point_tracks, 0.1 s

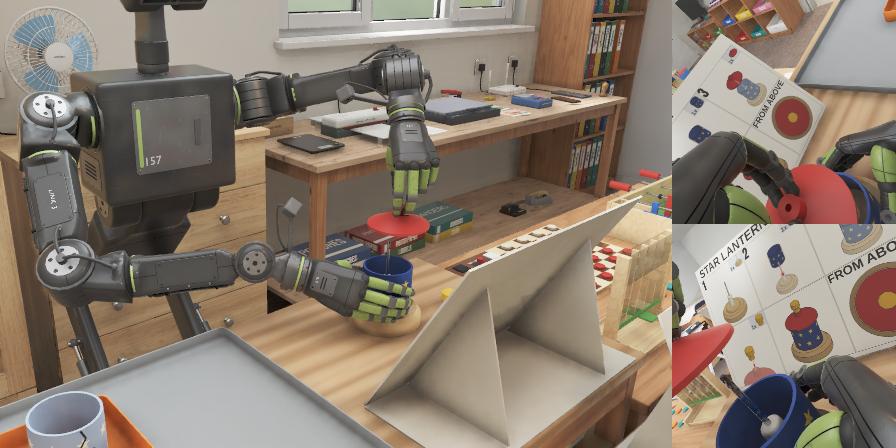R 81 101 1141, 74 12 67, 61 29 -73, 96, tips 15 -11 123, 21 104 125, 4 105 125, -12 105 121, -28 103 103. L 106 -30 1114, -3 93 36, -12 -36 92, 16, tips 15 -30 124, 23 -61 125, 6 -60 124, -10 -43 56, -22 -41 51. Base. Camera 1373, 3 -93 -36
0: (330.5, 277.5, 1.061)
1: (360.8, 270.4, 1.183)
2: (406.4, 294.8, 1.098)
3: (0.015, -0.011, 0.123)
4: (0.021, 0.104, 0.125)
5: (0.004, 0.105, 0.125)
6: (-0.012, 0.105, 0.121)
7: (-0.028, 0.103, 0.103)
10: (403.7, 134.0, 1.071)
11: (396.9, 201.2, 1.131)
12: (401.3, 208.4, 1.098)
13: (0.015, -0.030, 0.124)
14: (0.023, -0.061, 0.125)
15: (0.006, -0.060, 0.124)
16: (-0.010, -0.043, 0.056)
17: (-0.022, -0.041, 0.051)
base: (0.000, 0.000, 0.000)

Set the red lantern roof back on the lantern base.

0: (330.6, 277.5, 1.061)
1: (360.9, 270.4, 1.183)
2: (406.4, 294.9, 1.098)
3: (0.015, -0.012, 0.124)
7: (-0.028, 0.104, 0.103)
10: (397.1, 140.8, 1.058)
11: (390.8, 210.0, 1.111)
12: (393.5, 214.4, 1.092)
13: (0.017, -0.042, 0.121)
14: (0.022, -0.053, 0.123)
15: (0.006, -0.056, 0.122)
17: (-0.021, -0.041, 0.051)
